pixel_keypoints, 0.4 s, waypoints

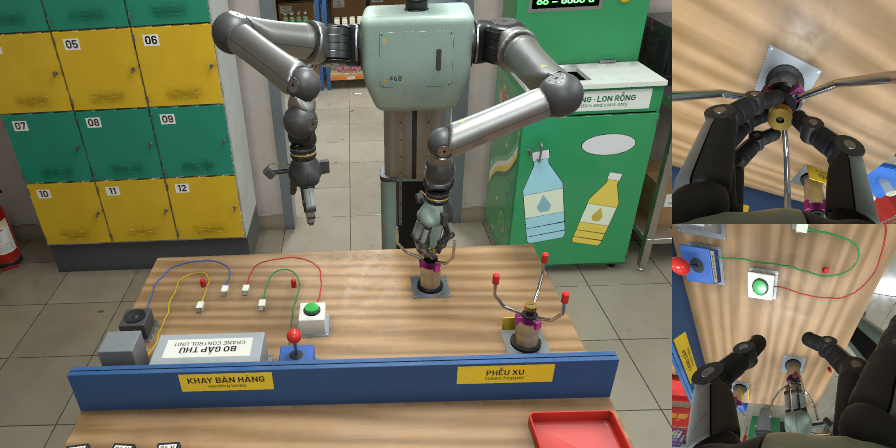R -66 -27 1423, 5 86 51, -20 -49 85, 38, tips 0 -29 145, 23 103 129, 0 27 146, -23 103 129. L 258 68 1573, 1 87 50, 95 -17 27, 20, tips 0 16 144, 23 -9 144, 0 -22 147, -23 -10 144. Base. Camera 996, -5 -86 -51

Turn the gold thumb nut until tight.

R468414500474491498470472502t500500500i500500500m500500500r500500500 L598480493600540489591536504t500489495i500501500m500516496r500501500 B500500500
